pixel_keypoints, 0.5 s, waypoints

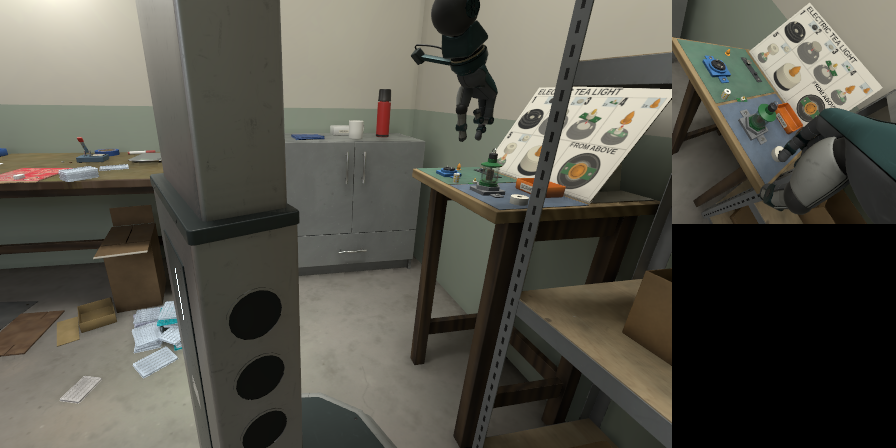R 283 -188 710, -2 93 36, 85 -17 49, 20, tips 15 22 124, 15 71 125, 6 43 74. Base. Camera 1034, 2 -93 -36

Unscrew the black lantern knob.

R643271498628365501638364496i500500500m500500500 B532501539
